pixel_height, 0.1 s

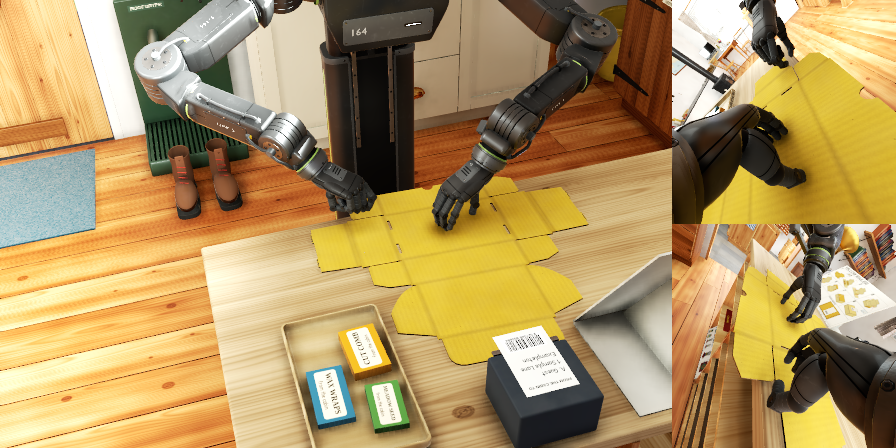R -27 878 1147, 13 99 -4, 94 -14 -30, 15, tips 14 19 91, 15 58 92, 5 37 63, -8 34 56, -18 33 50. L 166 882 1128, 0 100 0, 92 0 38, 53, tips 13 -6 104, 18 -72 105, 4 -72 105, -10 -73 102, -23 -74 92. Base. Camera 896, -4 62 79, 100 7 0

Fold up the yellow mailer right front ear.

R354217006500500500499t500500500i499500500m500500500r500500500l501500500 L456217007501500500501t500499500i500500499m500500500r500500500 B500500500
